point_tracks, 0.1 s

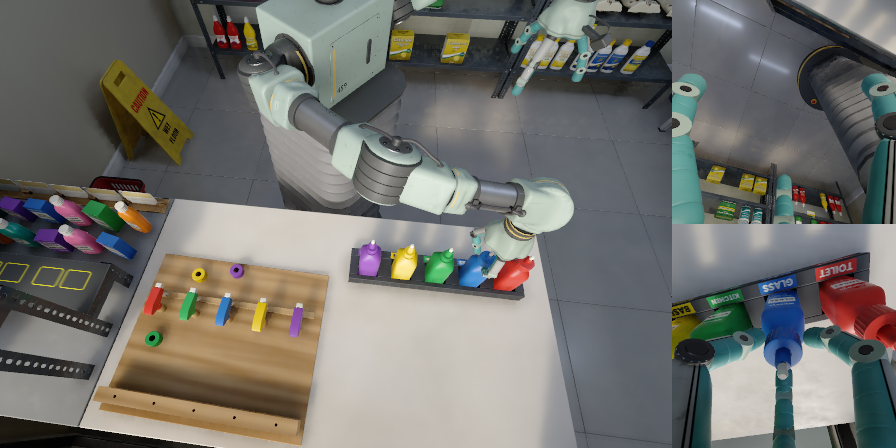R 355 80 769, 1 49 87, 63 67 -38, 41, tips 0 -29 146, 25 14 147, -25 14 146. L 431 -330 706, 1 48 88, -69 64 -34, 142, tips 0 82 147, 71 -41 147, -71 -41 147. Base. Camera 879, -1 -48 -88
0: (510.6, 234.0, 0.664)
1: (476.7, 248.2, 0.780)
2: (497.9, 267.0, 0.757)
3: (0.000, -0.029, 0.146)
4: (0.025, 0.014, 0.147)
5: (-0.025, 0.014, 0.146)
10: (570.6, 10.1, 0.600)
11: (517.0, 87.5, 0.678)
12: (553.7, 51.5, 0.733)
13: (0.000, 0.082, 0.147)
14: (0.071, -0.041, 0.147)
15: (-0.071, -0.041, 0.147)
base: (0.000, 0.000, 0.000)

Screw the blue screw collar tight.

0: (510.6, 234.1, 0.663)
1: (476.4, 248.4, 0.780)
2: (498.1, 267.0, 0.757)
10: (570.5, 10.1, 0.601)
11: (517.0, 87.6, 0.678)
12: (553.7, 51.5, 0.733)
